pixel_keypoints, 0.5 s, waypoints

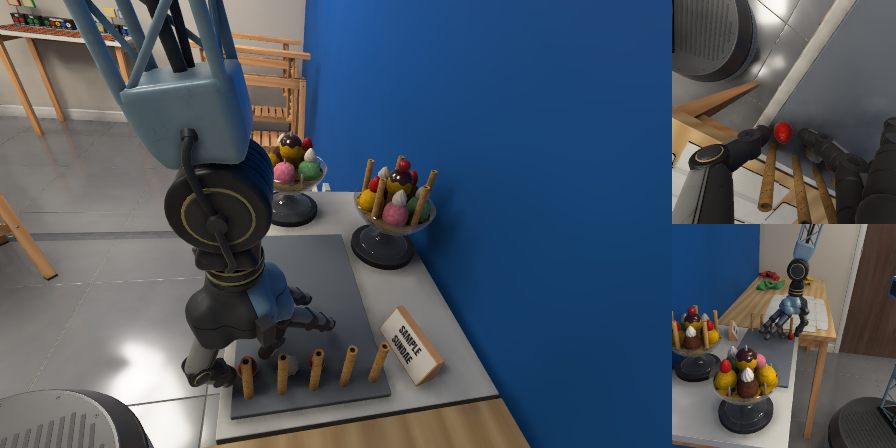R -126 192 431, -11 80 59, 74 -33 58, 36, tips 0 -30 176, 30 125 157, 0 29 178, -30 124 157. Camera 462, 12 -80 -59

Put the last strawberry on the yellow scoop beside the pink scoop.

R404624511401713527420695491t500505500i500501499m500492500r500500500
